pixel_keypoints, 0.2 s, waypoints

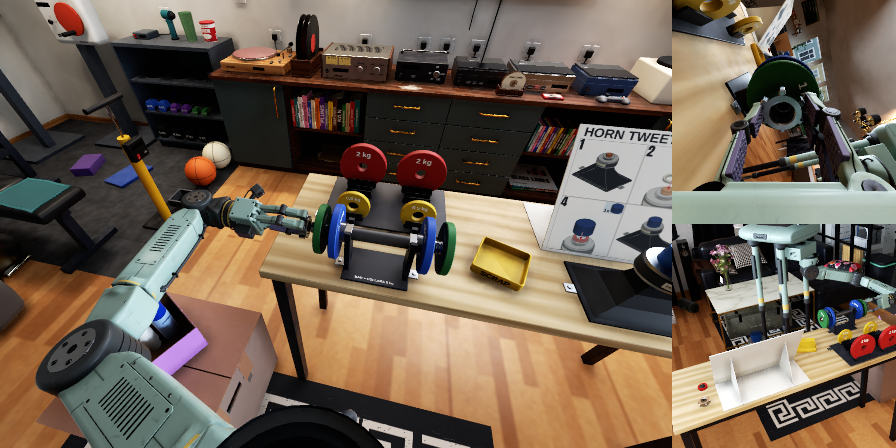R -80 3 637, 97 16 -16, -7 -44 -89, 50. Base. Camera 1351, 0 -72 -70

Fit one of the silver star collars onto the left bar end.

R416488497469509492464491502 B500500500
